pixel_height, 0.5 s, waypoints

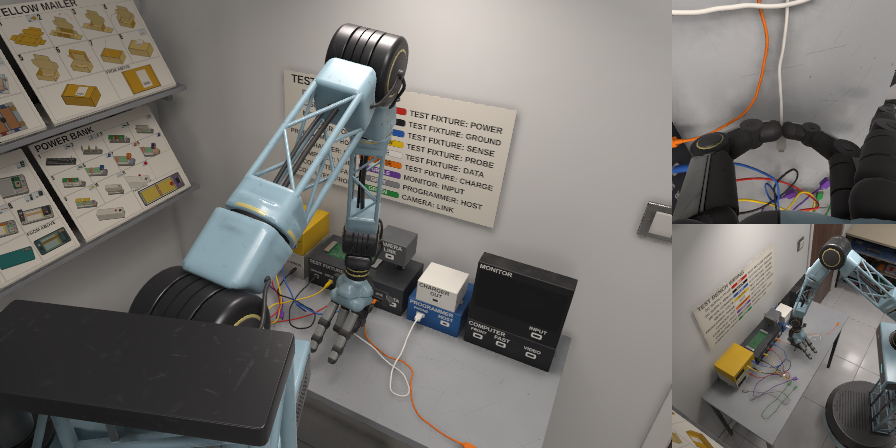R 55 932 1002, -5 100 -8, -60 -10 -80, 0, tips 0 -14 158, 30 121 161, 0 6 160, -30 120 161. Base. Camera 975, 1 52 86, 100 -2 0

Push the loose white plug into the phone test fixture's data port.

R352329050501512501500t500505497i500504496m500491494r500506494
